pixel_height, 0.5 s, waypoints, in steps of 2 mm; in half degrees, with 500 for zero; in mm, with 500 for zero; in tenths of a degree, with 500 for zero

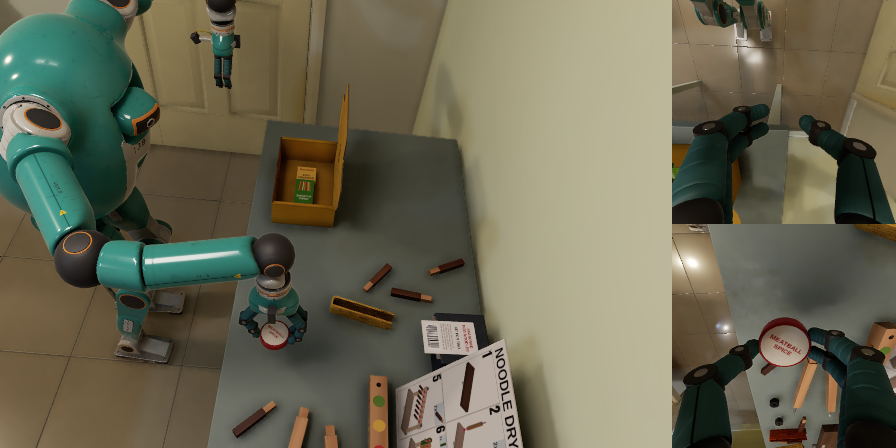R -25 977 512, 3 100 -7, 100 -3 -2, 50, tips 0 -34 145, 12 33 147, -12 33 147. L -208 954 1264, 0 100 1, 5 -1 100, 33, tips 0 25 145, 12 -24 146, -12 -25 146. Base. Camera 1956, 8 77 63, 100 -10 0

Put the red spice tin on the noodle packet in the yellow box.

R285251490503500498485t500509498i500492499m500494498 L226077501500500500501t500500500i500500500m500501500 B500500500
